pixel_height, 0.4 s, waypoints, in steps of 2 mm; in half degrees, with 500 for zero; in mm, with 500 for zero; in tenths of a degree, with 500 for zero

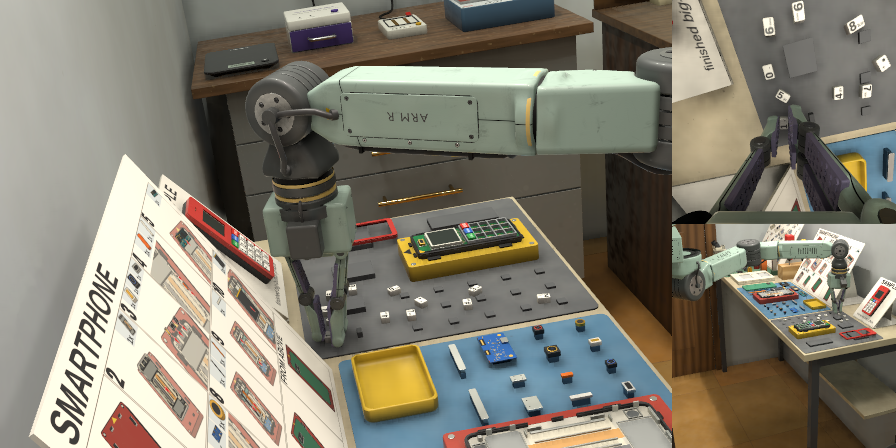R -76 476 843, 0 100 0, 99 0 -14, 10. Base. Camera 1259, -6 39 92, 99 14 0

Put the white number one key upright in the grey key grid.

R325312398500499500499 B500500500
